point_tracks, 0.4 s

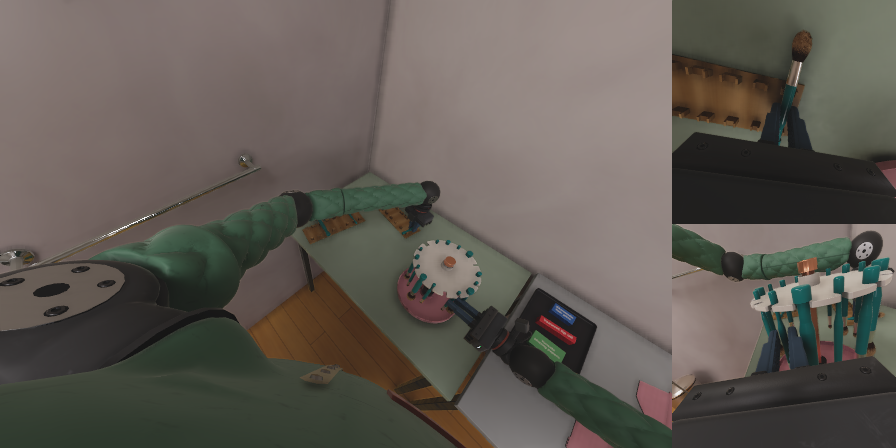R 338 224 646, -65 -58 49, 76 -50 42, 13. L 343 16 999, 0 64 77, 49 67 -56, 12. Base. Camera 1565, -1 -64 -77
0: (493.6, 334.9, 0.587)
1: (448.9, 304.4, 0.639)
2: (455.1, 297.0, 0.653)
10: (419.7, 208.0, 0.907)
11: (414.4, 229.1, 0.990)
12: (409.5, 224.3, 1.008)
base: (0.000, 0.000, 0.000)

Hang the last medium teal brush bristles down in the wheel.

0: (501.3, 341.6, 0.577)
1: (455.1, 310.2, 0.629)
2: (461.2, 302.5, 0.643)
10: (421.1, 204.8, 0.891)
11: (415.4, 226.3, 0.975)
12: (410.8, 221.9, 0.991)
